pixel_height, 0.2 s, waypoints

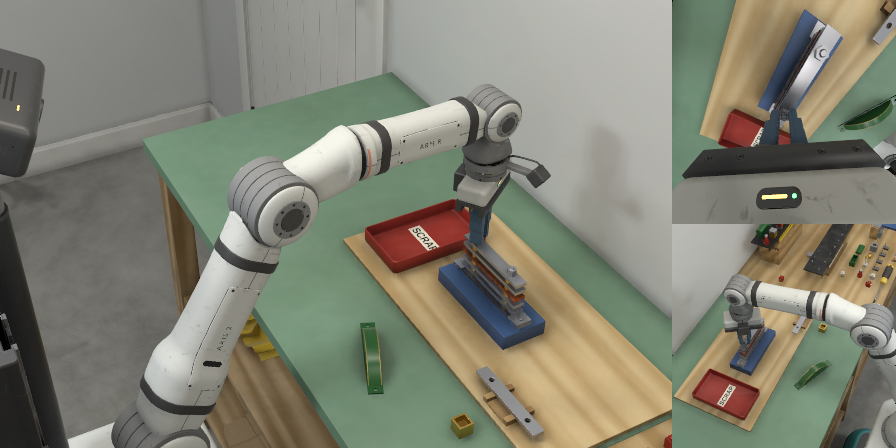R 220 1023 1285, 0 100 0, -48 0 -88, 13. Base. Camera 1154, -1 62 79, 100 1 0

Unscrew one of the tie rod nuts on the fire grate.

R478232132500440500487 B500500500
